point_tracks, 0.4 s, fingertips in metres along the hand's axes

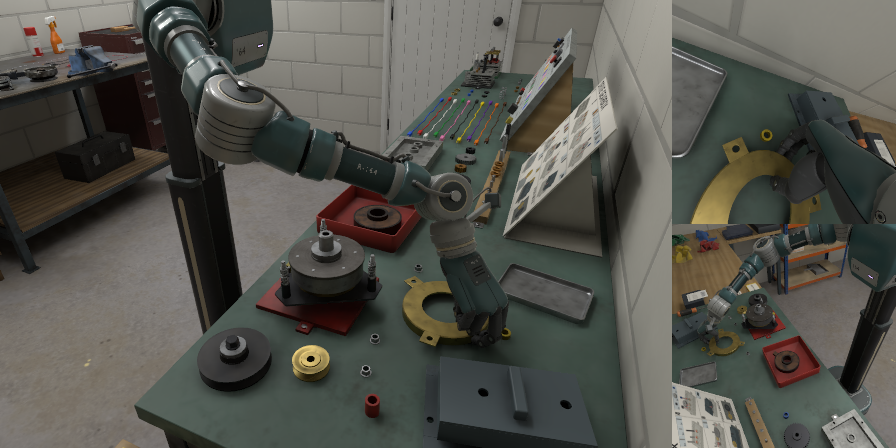R 219 167 728, -4 81 59, 54 52 -67, 25, tips 15 24 124, 23 64 125, 6 64 125, -10 40 61, -21 39 55. Base. Camera 534, -2 -86 -51
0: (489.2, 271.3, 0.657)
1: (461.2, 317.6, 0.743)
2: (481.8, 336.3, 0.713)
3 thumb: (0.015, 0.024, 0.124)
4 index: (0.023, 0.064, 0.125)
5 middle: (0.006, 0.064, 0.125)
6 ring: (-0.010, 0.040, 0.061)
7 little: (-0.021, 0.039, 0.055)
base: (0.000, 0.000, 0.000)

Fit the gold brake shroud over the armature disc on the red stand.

0: (494.4, 252.6, 0.638)
1: (467.2, 304.0, 0.720)
2: (481.3, 316.6, 0.701)
3 thumb: (0.019, 0.056, 0.113)
4 index: (0.022, 0.050, 0.120)
5 middle: (0.005, 0.049, 0.118)
6 ring: (-0.010, 0.040, 0.058)
7 little: (-0.021, 0.040, 0.053)
